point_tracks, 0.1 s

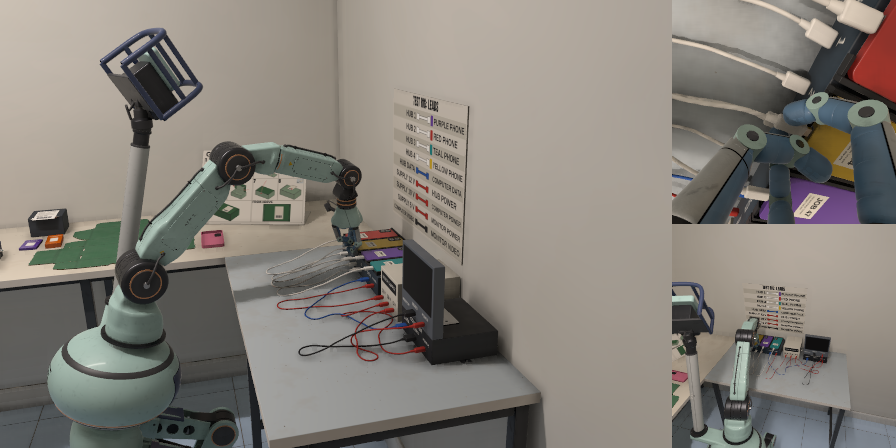R 36 78 1904, 3 89 45, 98 -11 15, 20, tips 0 28 102, 12 1 133, -13 2 133. Base. Camera 710, -2 -95 -30
0: (345.8, 213.4, 1.850)
1: (340.4, 249.0, 1.901)
2: (353.0, 247.5, 1.907)
3: (0.000, 0.028, 0.102)
4: (0.012, 0.001, 0.133)
5: (-0.013, 0.002, 0.133)
base: (0.000, 0.000, 0.000)

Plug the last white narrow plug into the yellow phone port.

0: (345.5, 213.6, 1.849)
1: (344.1, 248.8, 1.902)
2: (351.9, 247.5, 1.906)
4: (0.001, 0.001, 0.127)
5: (-0.002, 0.002, 0.127)
